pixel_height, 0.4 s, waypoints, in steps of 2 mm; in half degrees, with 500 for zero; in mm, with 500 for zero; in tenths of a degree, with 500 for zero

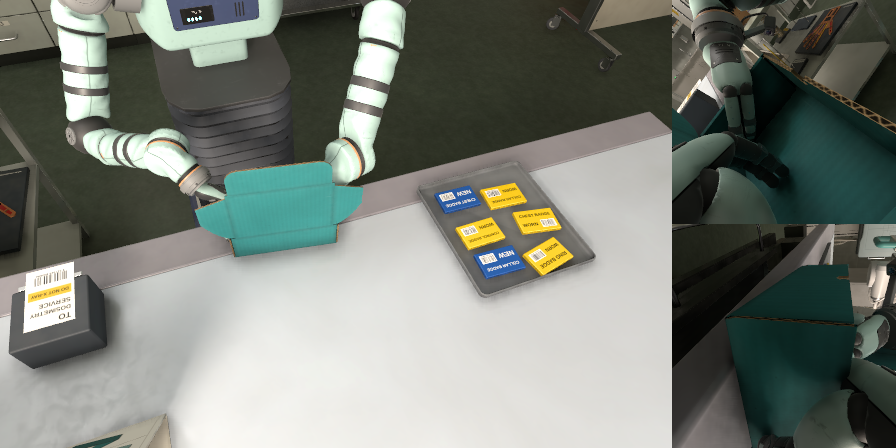R -179 740 510, 14 72 -68, 99 -7 13, 8, tips 12 29 104, 17 49 105, 3 50 105. L -51 746 548, 1 100 -7, 98 1 21, 63, tips 12 -2 105, 17 -78 106, 3 -78 105. Base. Camera 1541, 3 81 59, 100 -3 0

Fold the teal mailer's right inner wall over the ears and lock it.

R234239394498500500492t500505499i500498499m500497500 L298224394500500500499t501500500i501501500m500500500 B500500500
